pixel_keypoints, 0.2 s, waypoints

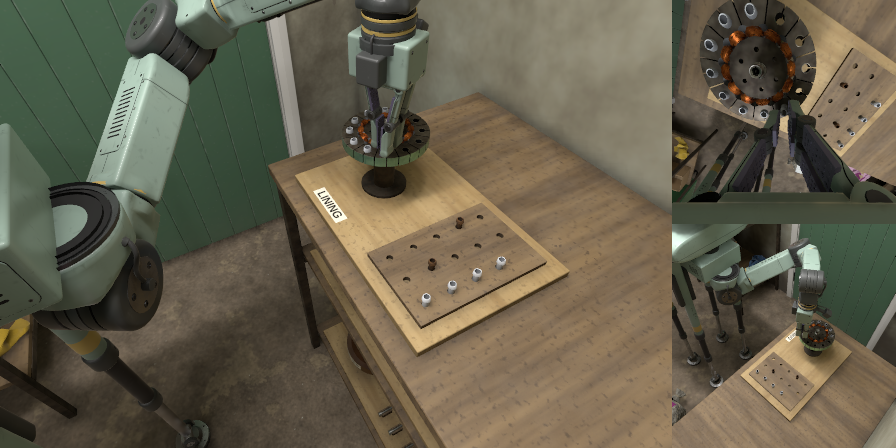R 70 -124 584, 6 68 73, 81 40 -44, 10. Base. Camera 501, -6 -68 -73

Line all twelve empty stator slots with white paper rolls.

R550259515540374511554382514 B500500500
